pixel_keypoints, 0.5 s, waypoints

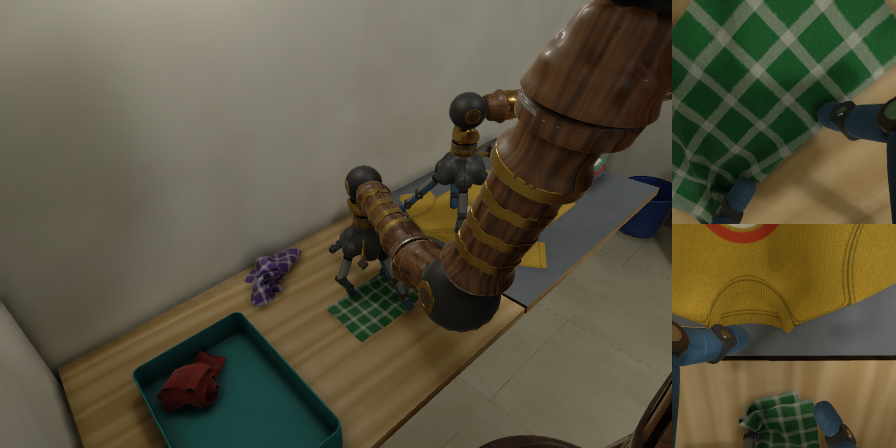R 315 -24 1148, 7 82 57, -11 58 -81, 90, tips 0 -55 179, 146 0 157, 0 55 179, -145 0 158. L 82 143 1123, 8 82 57, -78 40 -48, 88, tips 0 54 179, 143 0 160, 0 -54 179, -146 0 158. Base. Camera 778, -8 -82 -57

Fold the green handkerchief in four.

R623425500616467503621504497t500500500i500500500m500500500r499500499 L529526501519592506542571495t500485500i504500497m500513500r499500500 B500500500
